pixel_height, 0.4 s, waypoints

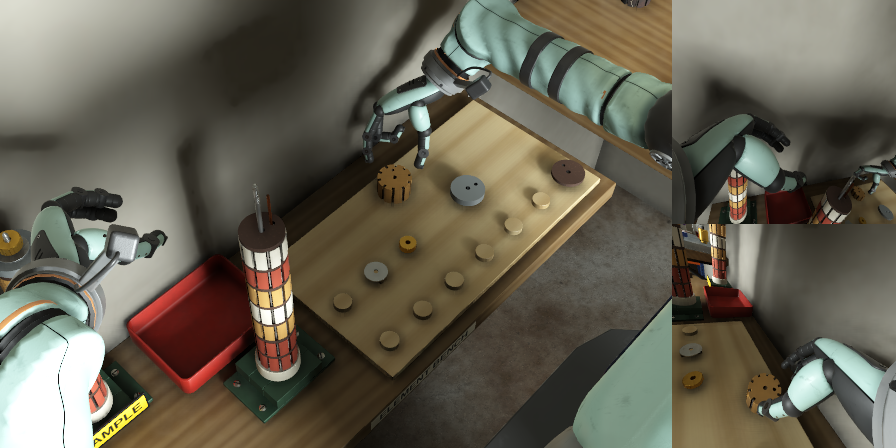R 63 887 804, -7 89 -45, -99 0 16, 35, tips 13 7 105, 13 72 106, 5 37 62. L -174 568 447, 51 58 64, 78 1 -63, 40, tips 13 -13 104, 18 -65 105, 4 -66 105. Base. Camera 949, -1 79 62, 100 2 0

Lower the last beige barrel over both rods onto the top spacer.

R393176035500500500499t500500500i500501500m500500500 L129222381500500500501t500501499i500500500m500500500 B500500500
